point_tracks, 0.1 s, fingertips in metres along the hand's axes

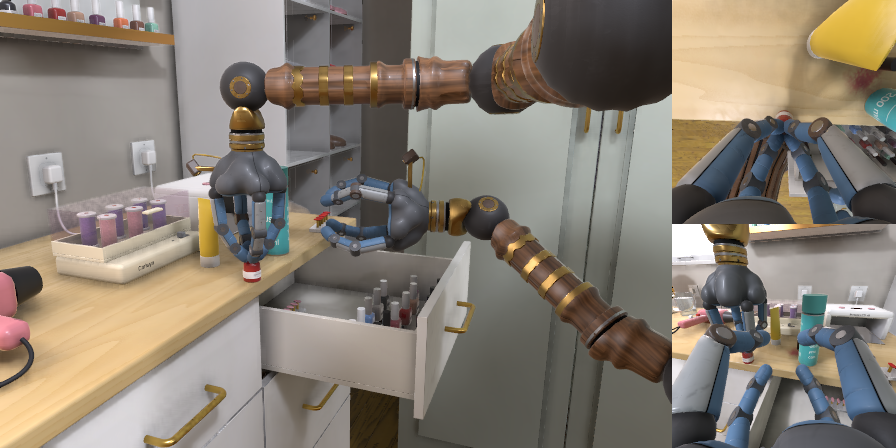R -6 -21 1040, -99 -3 15, 11 52 85, 61, tips 0 -40 179, 40 0 179, 0 40 179, -40 0 179. L -151 49 974, 0 97 24, -43 -22 87, 4, tips 0 11 179, 11 0 179, 0 -12 179, -13 1 179. Camera 532, 0 -97 -24
0: (395.4, 214.0, 1.022)
1: (329.2, 200.3, 1.005)
2: (334.0, 223.0, 1.074)
3 thumb: (0.000, -0.040, 0.179)
4 index: (0.040, 0.000, 0.179)
5 middle: (0.000, 0.040, 0.179)
6 ring: (-0.040, 0.000, 0.179)
10: (247.5, 183.5, 0.945)
11: (247.8, 248.6, 0.984)
12: (251.8, 252.2, 0.963)
13 thumb: (0.000, 0.011, 0.179)
14 index: (0.011, 0.000, 0.179)
15 middle: (0.000, -0.012, 0.179)
16 ring: (-0.013, 0.001, 0.179)

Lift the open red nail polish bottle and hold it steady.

0: (395.4, 214.0, 1.022)
1: (329.2, 200.2, 1.005)
2: (334.0, 223.1, 1.074)
10: (247.5, 184.0, 0.945)
11: (248.1, 249.3, 0.983)
12: (251.5, 252.3, 0.966)
13 thumb: (0.000, 0.000, 0.173)
14 index: (-0.005, 0.000, 0.169)
15 middle: (0.000, 0.004, 0.170)
16 ring: (0.004, 0.000, 0.169)
